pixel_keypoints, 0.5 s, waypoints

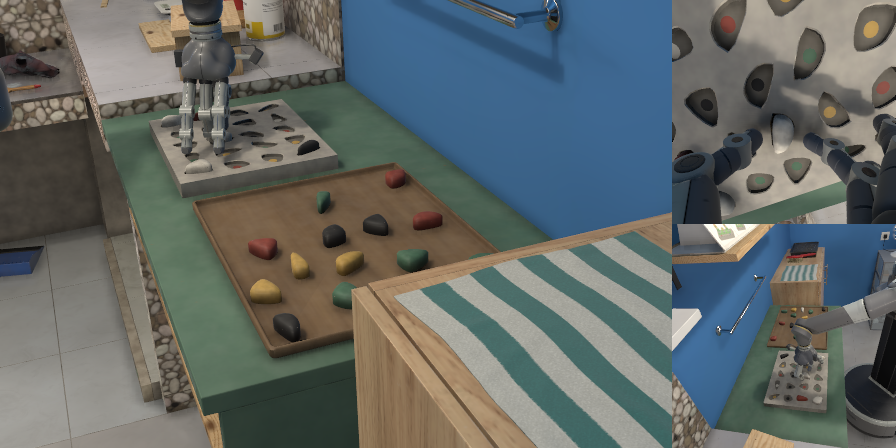R -230 -189 1676, 5 89 45, -13 45 -88, 47, tips 0 -37 176, 30 106 170, 0 33 178, -30 107 170. Base. Camera 628, -5 -89 -45

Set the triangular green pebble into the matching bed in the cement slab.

R388248458400332463391353457t500497500i500518487m500505500r500517487 B500500500
